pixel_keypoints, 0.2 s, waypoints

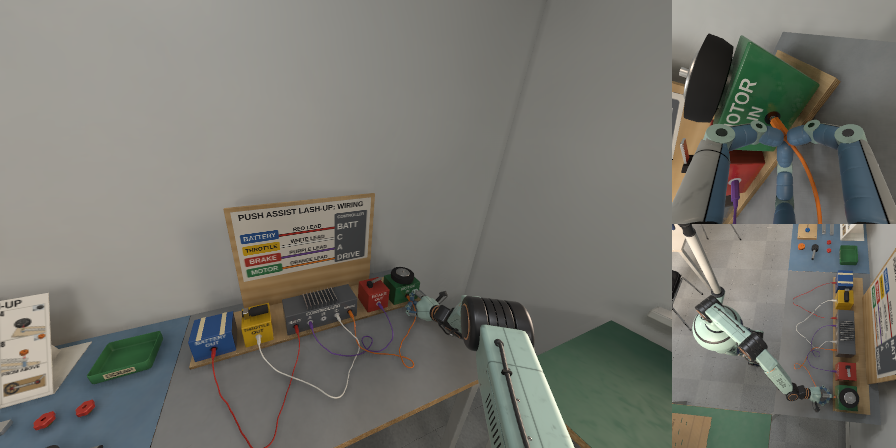R 328 337 981, -30 3 95, 13 99 1, 6, tips 0 -9 131, 10 7 132, -9 6 132. Base. Head -19 23. Camera 739, 0 -92 -39

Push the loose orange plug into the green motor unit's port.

R591624503572610503573613503t500501500i496496498m505496498 B500500500 E500499
